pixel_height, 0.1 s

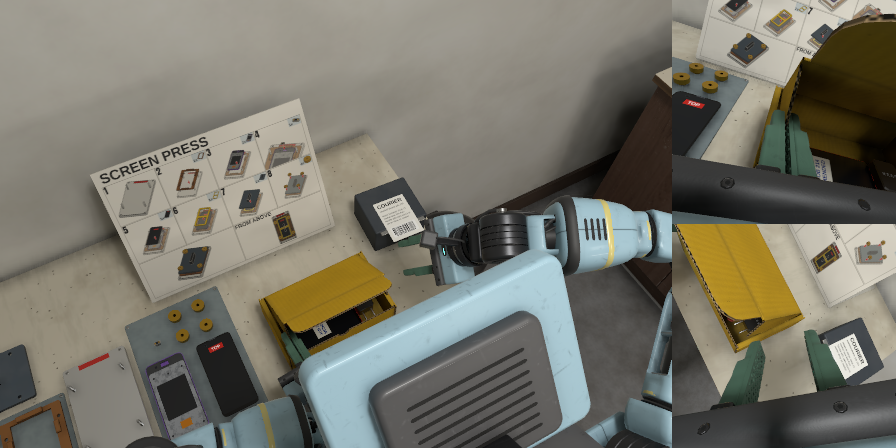R 113 946 532, -61 75 27, -17 -45 88, 40. L -104 1056 426, -49 21 85, 86 -5 51, 2. Base. Camera 1148, -2 84 54, 100 2 0

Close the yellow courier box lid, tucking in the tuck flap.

R400242238499498499500 L289338091499500500498
